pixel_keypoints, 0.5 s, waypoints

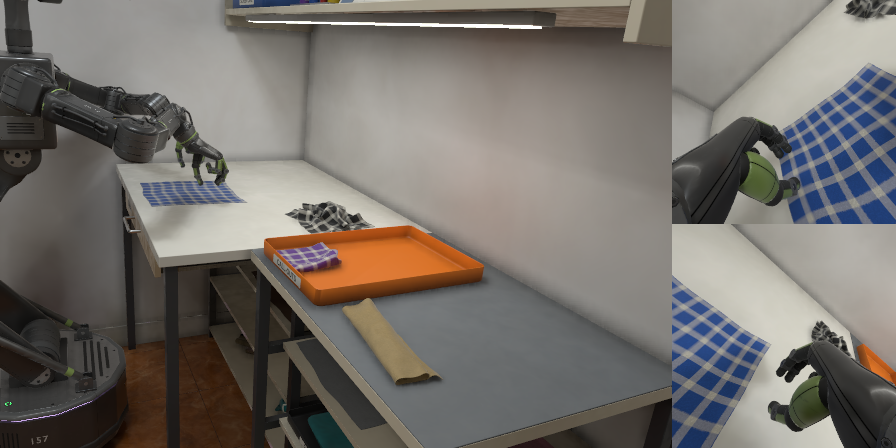R -386 -131 1749, -4 95 30, 92 -8 39, 34, tips 15 22 124, 24 72 125, 6 72 125, -10 40 66, -21 39 60. L -500 -208 1973, -5 95 32, -91 8 -40, 35, tips 15 -22 125, 23 -71 126, 6 -72 126, -10 -40 66, -21 -39 59. Base. Camera 1318, 7 -95 -30

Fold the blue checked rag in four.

R372376500364435500382434500t500499500i500500501r500500500l500500500 L354356500345409499364408501t500501499i500500500m500500500r500500499l499500500 B500523500
